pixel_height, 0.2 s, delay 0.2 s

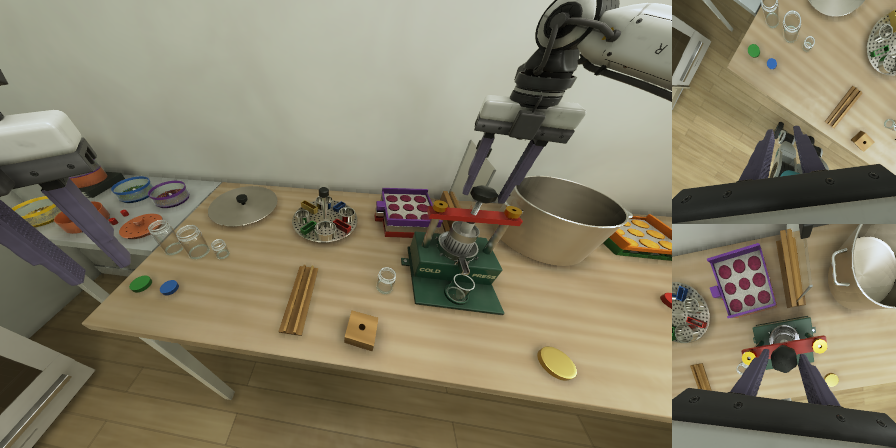R 305 253 388, 0 100 0, 90 0 -45, 54. L -301 224 179, 0 100 0, 82 0 57, 36. Base. Head 0 41. Camera 501, 0 66 75, 100 0 0

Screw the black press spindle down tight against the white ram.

R484190248500500500485 L096263277 B500500500
